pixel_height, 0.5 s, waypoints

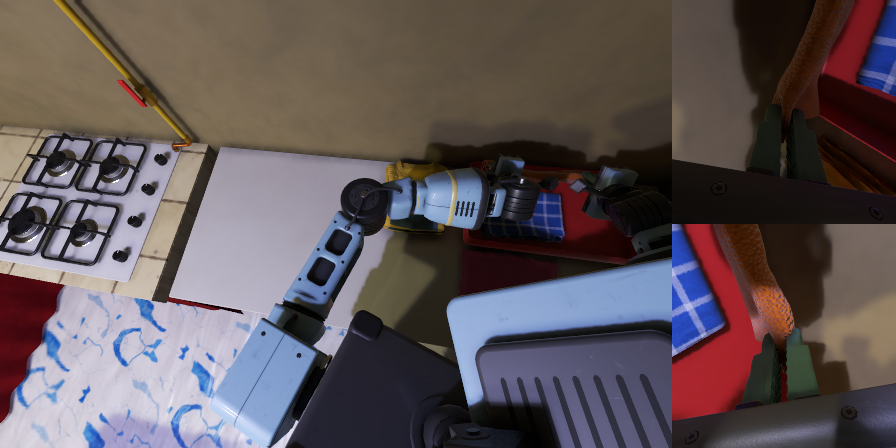R 548 741 377, 14 67 73, 13 -74 65, 7. L 335 739 420, 15 66 73, -14 75 -65, 7. Base. Camera 898, -10 93 35, 99 11 0

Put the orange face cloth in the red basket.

R576179096503494499498 L491172097503495499499 B500500500
